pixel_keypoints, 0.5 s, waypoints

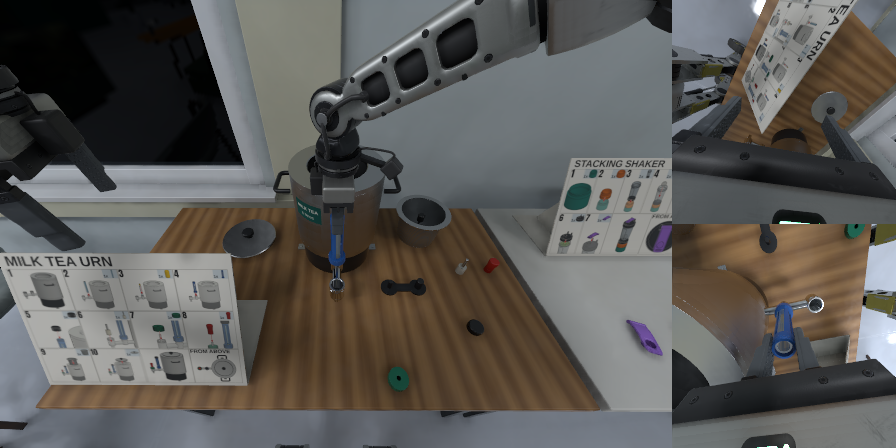R 2 -4 442, -1 71 71, 1 71 -71, 27. L -329 -22 296, 0 71 71, -34 -66 67, 110. Base. Head 0 45. Camera 584, 0 -71 -71

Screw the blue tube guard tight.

R501416498500480510500514486 L154331499 E499499
